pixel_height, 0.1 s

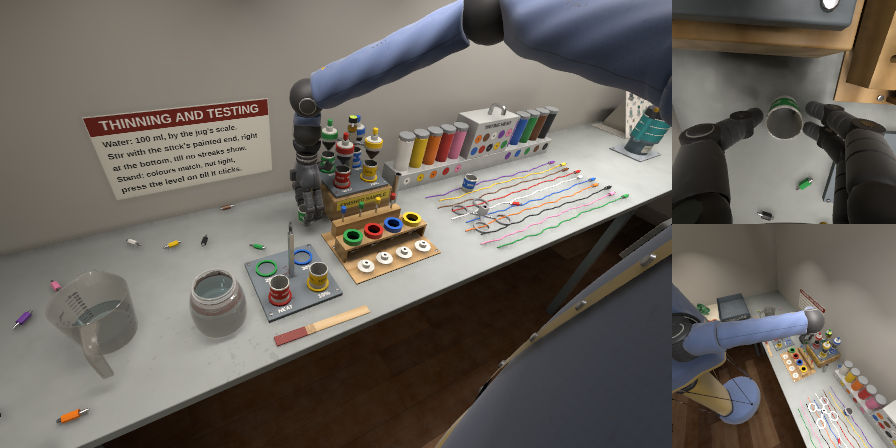R -53 643 848, 0 100 1, 47 1 -88, 54, tips 0 -39 177, 15 38 178, -15 37 178. Base. Camera 695, 4 63 77, 100 -7 0

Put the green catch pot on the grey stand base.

R305209051500500500501t500500500i500500500m500500500 B500500500
